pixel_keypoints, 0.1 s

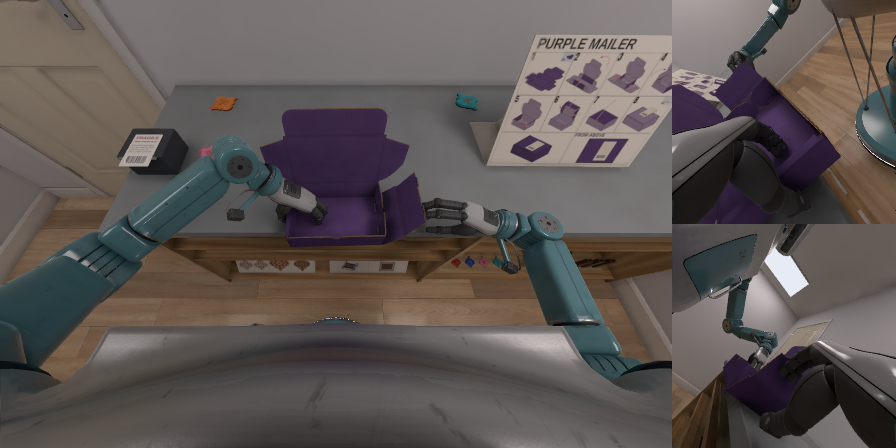R 212 -4 520, -81 9 58, -54 -48 -69, 57, tips 15 11 124, 21 83 125, 4 82 125. L -88 -10 567, -9 45 89, -100 -2 -9, 66, tips 15 -7 124, 21 -88 125, 4 -87 125. Base. Head 0 63. Camera 1281, 0 -45 -89

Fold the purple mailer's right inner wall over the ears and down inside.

R642467489585495480576475485t500500500i500500500m500501500 L464457522446495514482497520t500499500i500490499m500496501 B500500500
